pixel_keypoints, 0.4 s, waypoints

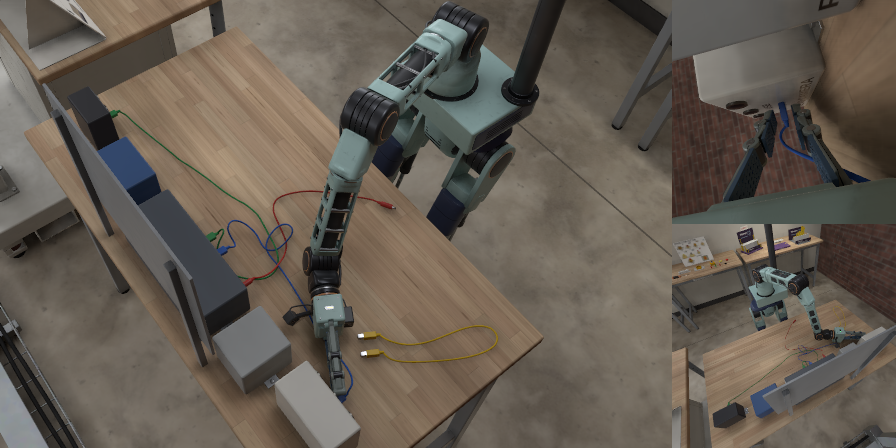R 4 326 1449, 13 87 -47, -5 48 88, 26. Base. Camera 1451, 3 -53 -85

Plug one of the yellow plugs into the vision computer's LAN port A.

R492639506 B500500500
